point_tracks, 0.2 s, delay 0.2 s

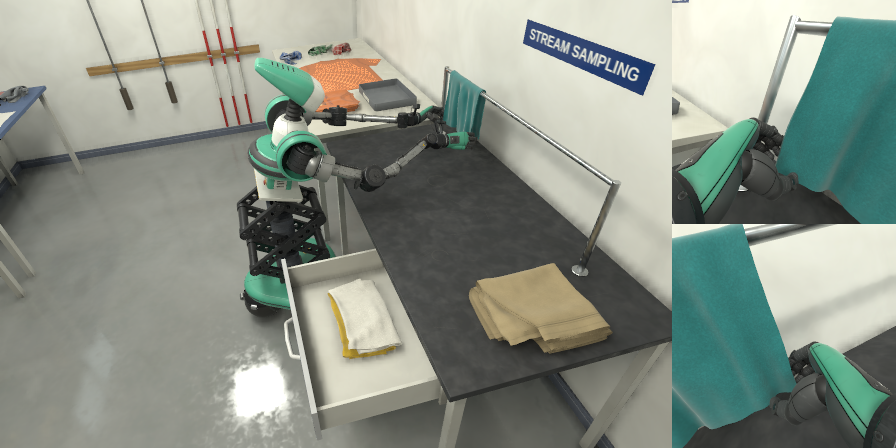R 595 -394 1882, 56 -12 82, 82 3 -56, 34, tips 15 22 124, 21 71 125, 4 70 125, -12 71 122, -28 73 109. L 541 -526 2057, 93 37 6, -31 84 -45, 33, tips 15 -22 124, 21 -71 125, 4 -71 125, -12 -71 122, -28 -72 109. Base. Camera 1830, -7 -78 -62
0: (456.9, 135.4, 1.784)
1: (459.5, 137.2, 1.897)
2: (471.3, 136.2, 1.867)
3: (0.015, 0.022, 0.124)
4: (0.021, 0.071, 0.125)
5: (0.004, 0.070, 0.125)
6: (-0.012, 0.071, 0.122)
7: (-0.028, 0.073, 0.109)
10: (421.5, 108.1, 2.049)
11: (442.5, 121.4, 2.045)
12: (444.5, 113.7, 2.069)
13: (0.015, -0.022, 0.124)
14: (0.021, -0.071, 0.125)
15: (0.004, -0.071, 0.125)
16: (-0.012, -0.071, 0.122)
17: (-0.028, -0.072, 0.109)
base: (0.000, 0.000, 0.000)

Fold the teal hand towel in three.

0: (457.0, 134.8, 1.782)
1: (461.0, 136.5, 1.892)
2: (470.1, 135.8, 1.868)
3: (0.015, 0.027, 0.124)
4: (0.021, 0.063, 0.125)
5: (0.004, 0.062, 0.125)
6: (-0.012, 0.063, 0.122)
7: (-0.028, 0.065, 0.109)
10: (421.5, 107.9, 2.048)
11: (442.7, 120.2, 2.047)
12: (444.2, 114.4, 2.065)
13: (0.015, -0.029, 0.124)
14: (0.021, -0.064, 0.125)
15: (0.004, -0.063, 0.125)
16: (-0.012, -0.063, 0.122)
17: (-0.027, -0.064, 0.109)
